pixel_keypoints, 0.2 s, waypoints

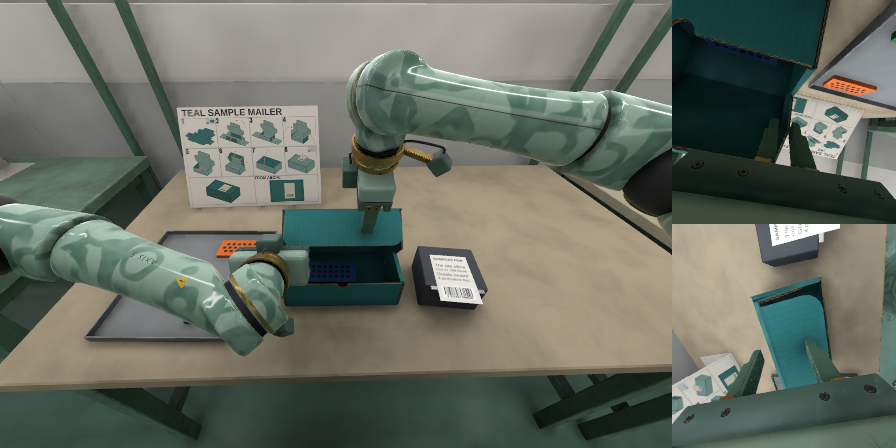R 54 -21 440, -1 57 82, -1 82 -57, 58. L -98 39 466, -1 -24 97, -100 2 0, 16. Base. Head 0 41. Camera 1282, 0 -76 -65

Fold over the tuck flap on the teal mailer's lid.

R538404506528458502530506510 L420579424433536446452536445 E499500
